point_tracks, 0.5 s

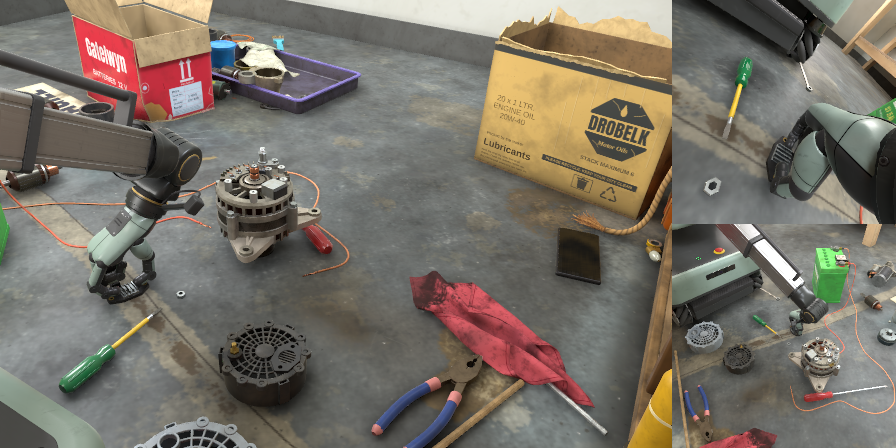R -337 109 934, -4 84 54, -77 32 -55, 12, tips 17 27 107, 18 64 108, 6 44 73, -10 40 65. Camera 616, 4 -84 -55
0: (112.7, 228.4, 0.869)
1: (134.8, 287.1, 0.943)
2: (115.6, 294.6, 0.925)
3: (0.017, 0.027, 0.107)
4: (0.018, 0.064, 0.108)
5: (0.006, 0.044, 0.073)
6: (-0.010, 0.040, 0.065)

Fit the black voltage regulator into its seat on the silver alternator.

0: (105.4, 209.2, 0.834)
1: (129.9, 266.4, 0.916)
2: (117.3, 271.1, 0.908)
3: (0.018, 0.040, 0.102)
4: (0.020, 0.052, 0.103)
5: (0.006, 0.044, 0.067)
6: (-0.010, 0.040, 0.059)
